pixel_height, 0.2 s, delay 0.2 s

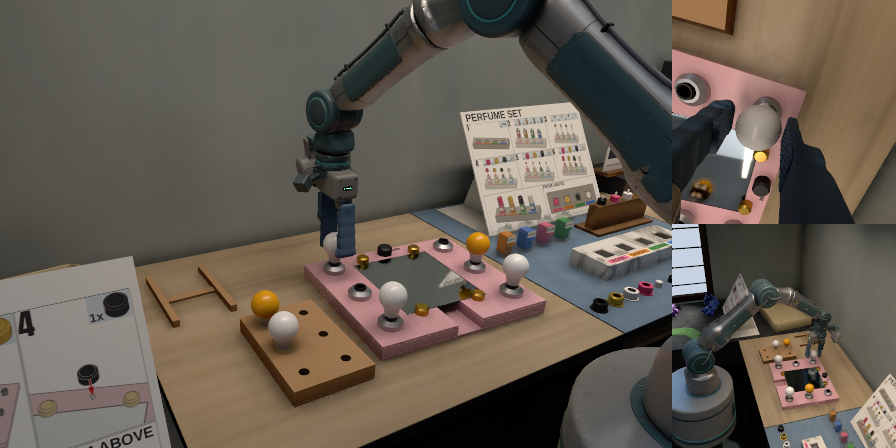R 4 434 937, 0 100 -1, -46 0 89, 54. Base. Camera 514, 1 39 92, 100 -4 0

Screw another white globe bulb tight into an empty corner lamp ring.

R321244080500386501500 B500500500
